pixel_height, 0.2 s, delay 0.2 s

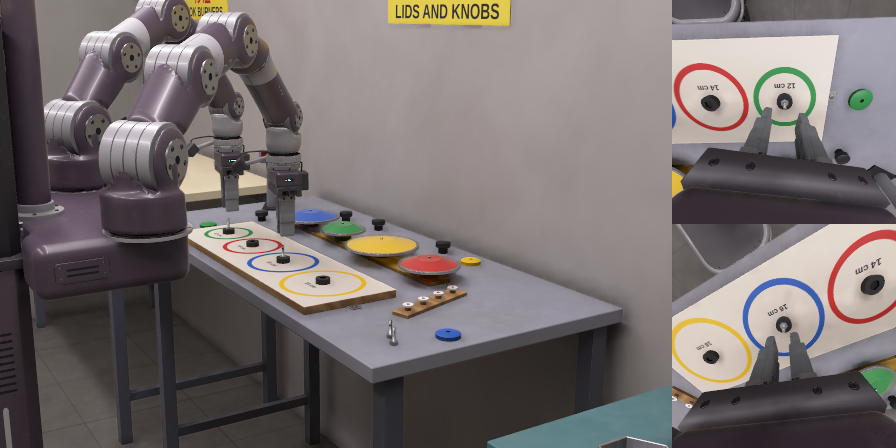R -103 427 1724, 1 100 0, -26 0 97, 19. L -243 429 1965, 0 100 0, -31 0 95, 34. Base. Camera 512, 0 24 97, 100 1 0

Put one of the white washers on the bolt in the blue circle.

R285227085 B497454500
